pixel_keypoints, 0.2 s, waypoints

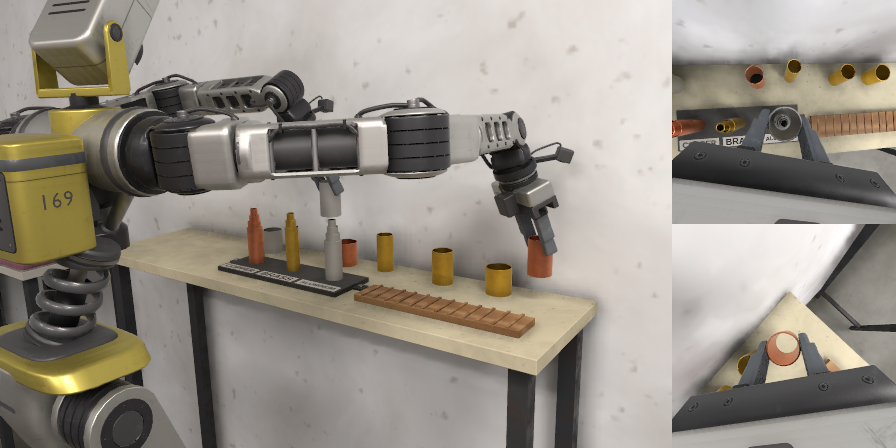R 351 34 1055, 40 86 31, 29 20 -94, 41. L -13 -73 1202, 40 79 46, 59 16 -79, 40. Base. Camera 393, -4 -97 -22

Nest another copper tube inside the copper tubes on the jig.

R681435500693522496711532505 L468375496501457500486452493 B500500500
